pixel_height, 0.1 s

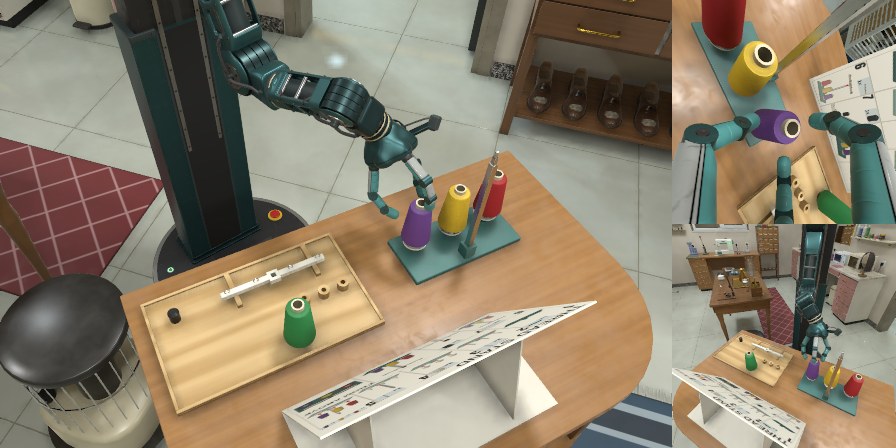R 155 812 720, 44 78 -43, -42 -25 -87, 66, tips 0 -41 153, 36 21 152, -36 21 153. Camera 950, 1 77 63, 100 -1 0

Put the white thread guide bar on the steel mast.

R399185173502515497492t500505499i493496499m507496499
